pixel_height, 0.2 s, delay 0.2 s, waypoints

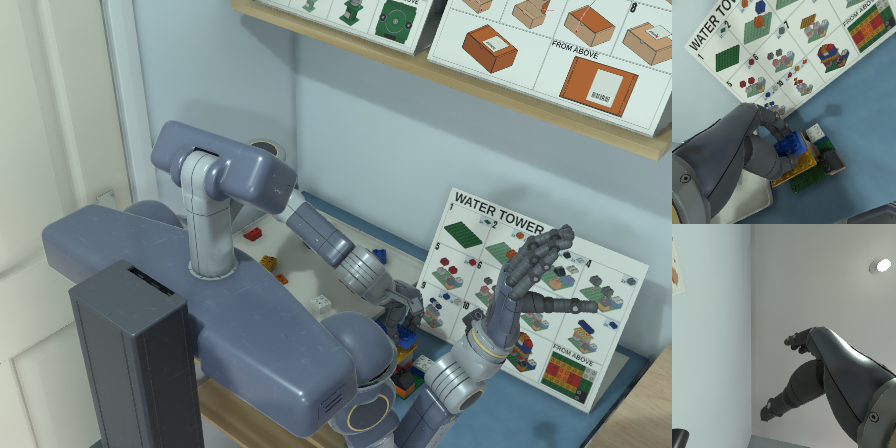R 317 700 882, 91 -42 -8, -40 -90 16, 96, tips 15 -12 123, 21 106 124, 4 106 125, -13 107 122, -28 104 102. L 130 1115 1219, -1 100 0, -66 0 -75, 25, tips 16 -27 124, 25 -67 125, 7 -68 125, -10 -43 56, -22 -42 51. Base. Camera 1229, 0 58 82, 100 -1 0

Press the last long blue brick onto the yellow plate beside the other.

R576271529500500501500t500500500i500500500r500500500 L400336101500500500486t504464484i497520493m498519492r500500500l500500500 B500500500
